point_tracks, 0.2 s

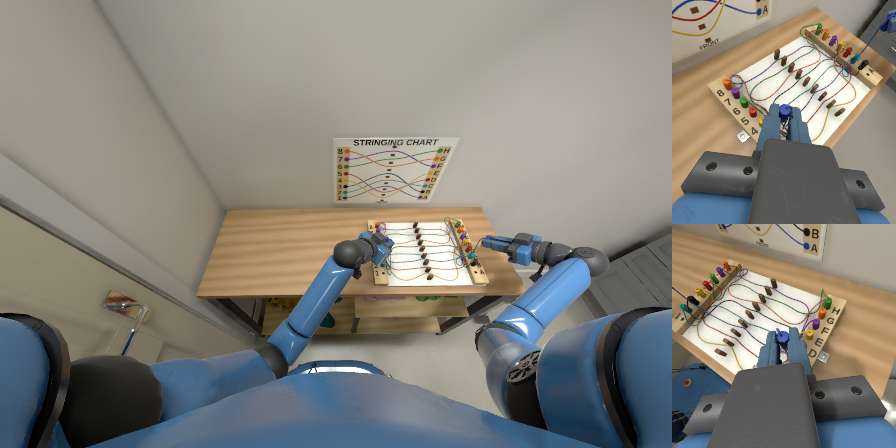R 511 59 749, -52 -16 84, 78 -50 38, 14. L 170 63 743, 63 -7 78, 64 61 -46, 14. Base. Camera 1597, 0 -60 -80
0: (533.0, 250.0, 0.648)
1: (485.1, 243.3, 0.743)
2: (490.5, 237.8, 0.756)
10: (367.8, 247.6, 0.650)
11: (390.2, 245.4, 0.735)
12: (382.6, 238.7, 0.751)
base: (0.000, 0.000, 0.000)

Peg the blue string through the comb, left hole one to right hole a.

0: (517.1, 255.1, 0.664)
1: (472.5, 248.0, 0.758)
2: (475.3, 244.6, 0.766)
10: (377.3, 250.8, 0.670)
11: (399.1, 249.6, 0.751)
12: (395.0, 245.3, 0.762)
